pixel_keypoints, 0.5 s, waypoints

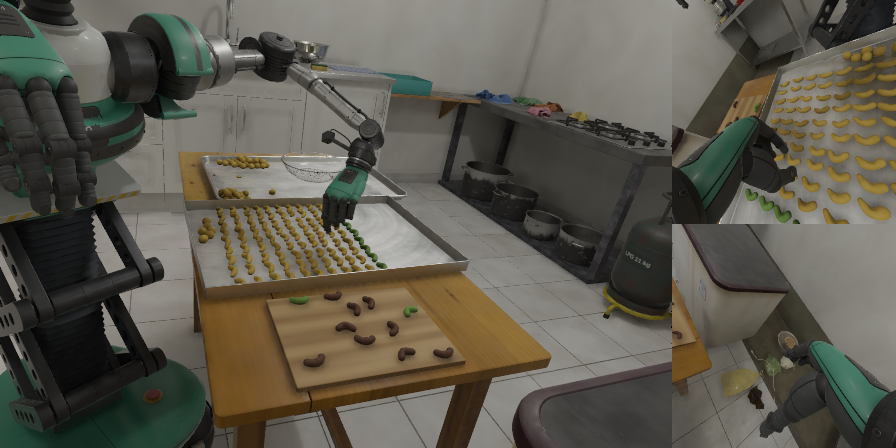R -249 -45 389, -13 90 41, 76 36 -54, 96, tips 15 -12 123, 21 106 124, 4 106 125, -13 107 122, -28 104 102. L -7 2 1022, -13 89 44, 47 -33 82, 11, tips 15 -28 125, 15 -65 125, 7 -44 74, -10 -40 66, -22 -39 60. Base. Camera 490, 13 -90 -41

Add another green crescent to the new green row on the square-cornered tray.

R192198500 L486471314478550330480564315t500500500i500500500m500500500r500500500l501500500 B500500500
